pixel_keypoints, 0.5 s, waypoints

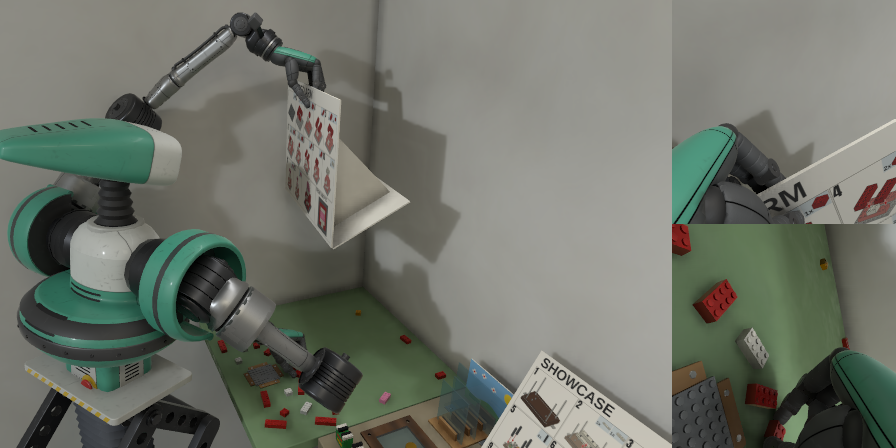R -102 370 1357, 38 92 10, 55 -31 78, 3, tips 15 34 124, 16 60 125, 6 44 64, -10 42 57, -22 41 52. L -52 -274 1192, 25 97 9, -96 26 -13, 0, tips 15 -35 124, 21 -48 125, 5 -46 123, -12 -45 121, -28 -49 109. Base. Camera 878, 3 -92 -38

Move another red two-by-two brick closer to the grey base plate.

R441653500455722498463712502t499496500i500505500m500500501r500501499l501500500 L462235500471316500480313500t501472488i497523487m501511492r500501499l500500500
